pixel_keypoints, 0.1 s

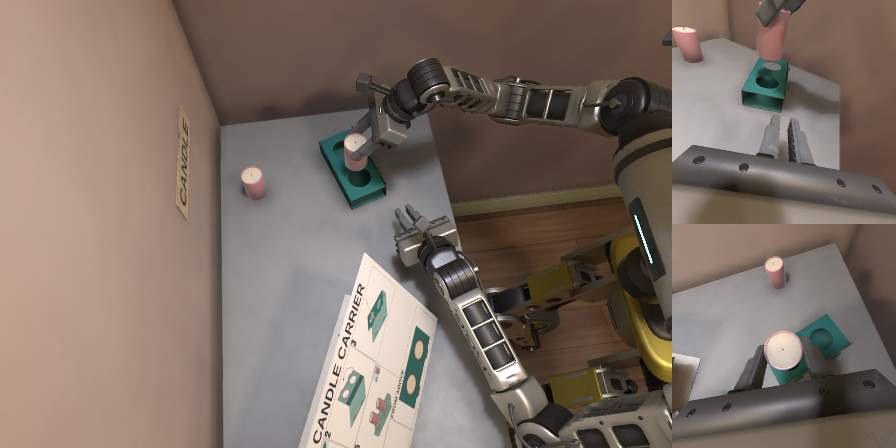R 42 -161 1028, -57 41 71, -6 -88 46, 47. L 142 -23 1051, -33 -57 75, 92 -37 12, 13. Base. Camera 994, -5 -47 -88

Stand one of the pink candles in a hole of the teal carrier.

R562343519525408520522375515 L594535501 B500500500
